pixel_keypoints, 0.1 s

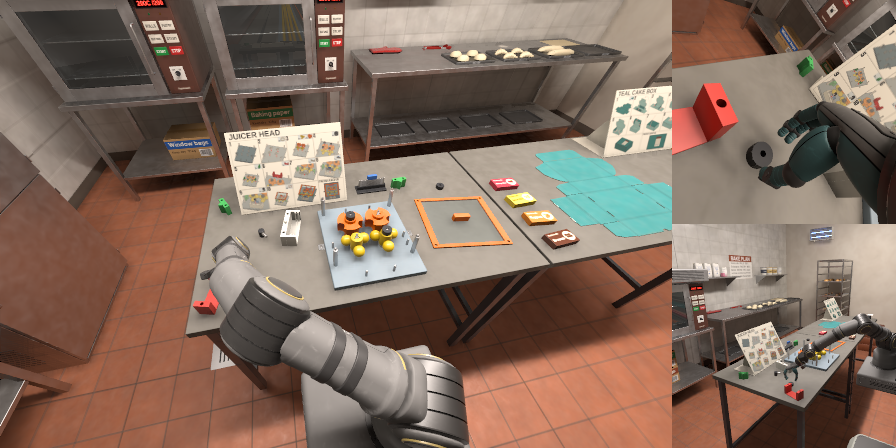R -290 126 796, 1 68 73, -35 -68 64, 44, tips 13 11 104, 18 67 105, 4 68 105. Base. Head -12 47. Camera 713, 0 -68 -73

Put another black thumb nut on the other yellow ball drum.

R393526505406576502403549508t500499500i500501500m500500500
